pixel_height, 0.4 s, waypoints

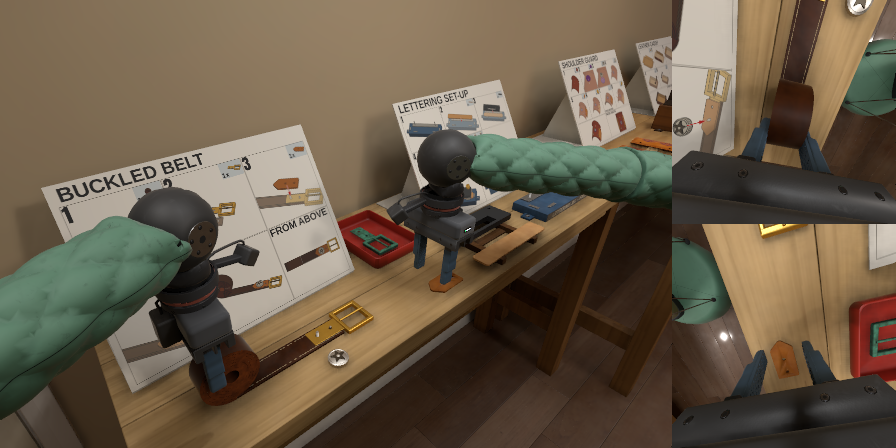R 163 426 576, -1 100 -1, -62 0 79, 50. L -174 411 350, -1 100 0, 62 0 -79, 38. Camera 470, -1 50 87, 100 2 0

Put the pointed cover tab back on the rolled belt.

R446262045501500499500 L208368059500500500462
